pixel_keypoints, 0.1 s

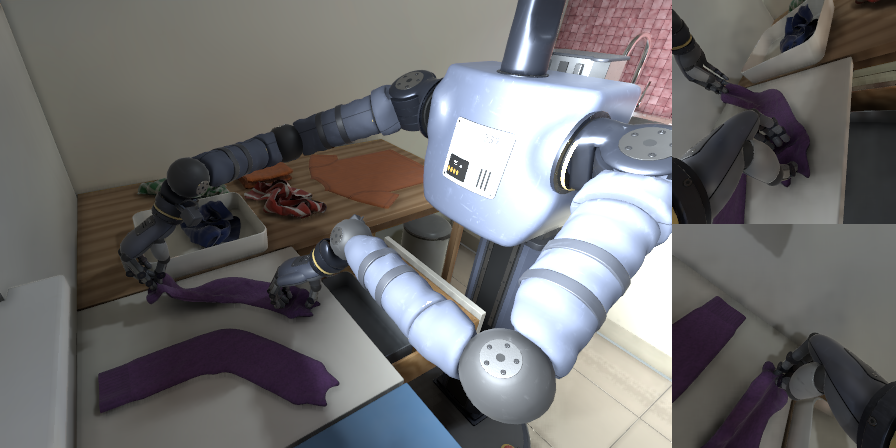R -358 113 713, -2 86 52, -87 24 -44, 0, tips 14 39 124, 22 49 125, 3 49 125, -13 47 121, -27 49 110. L -80 159 769, -7 84 54, 94 24 -25, 33, tips 15 -22 125, 21 -71 126, 4 -71 125, -13 -71 122, -28 -73 109. Base. Camera 677, 2 -85 -52

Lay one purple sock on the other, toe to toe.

R302508501323583501312588501t506533482i496480490m502492496r500500500l500500500 L462546503473619503450608502t501500500i500500500m500500500r500500500l500500500 B500500500
